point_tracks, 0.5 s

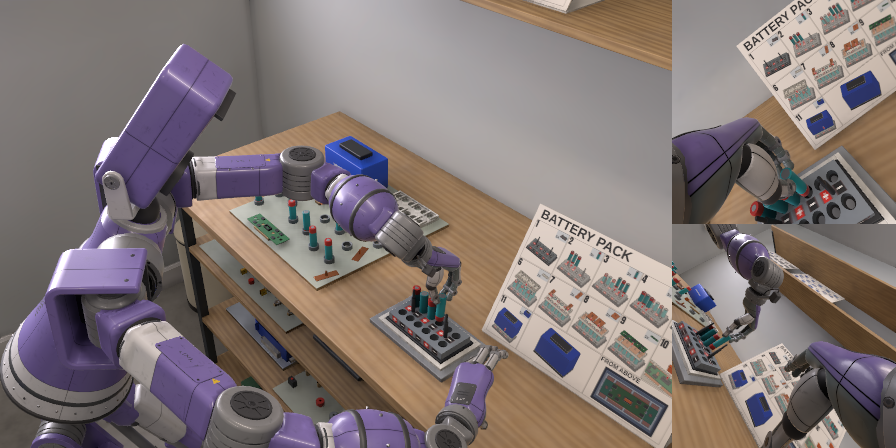R 256 282 1247, 54 24 80, 13 -97 20, 96, tips 15 -12 123, 21 106 124, 4 106 125, -13 107 122. L 218 148 1506, 4 82 57, -80 37 -47, 10, tips 15 -34 124, 24 -60 126, 6 -58 125, -10 -43 56. Base. Camera 1105, -3 -82 -57
0: (455.5, 383.4, 1.151)
1: (481.3, 422.5, 1.236)
2: (487.4, 353.6, 1.259)
3: (0.015, -0.012, 0.123)
4: (0.021, 0.106, 0.124)
5: (0.004, 0.106, 0.125)
6: (-0.013, 0.107, 0.122)
10: (443.1, 248.4, 1.438)
11: (435.2, 297.9, 1.499)
12: (445.9, 291.8, 1.513)
13: (0.015, -0.034, 0.124)
14: (0.024, -0.060, 0.126)
15: (0.006, -0.058, 0.125)
16: (-0.010, -0.043, 0.056)
base: (0.000, 0.000, 0.000)

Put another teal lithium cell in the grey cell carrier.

0: (455.3, 383.2, 1.151)
1: (481.1, 422.3, 1.236)
2: (487.2, 353.4, 1.259)
10: (437.8, 252.8, 1.445)
11: (435.3, 301.1, 1.508)
12: (442.4, 296.8, 1.517)
13: (0.015, -0.046, 0.120)
14: (0.023, -0.054, 0.124)
15: (0.006, -0.052, 0.123)
16: (-0.010, -0.042, 0.056)
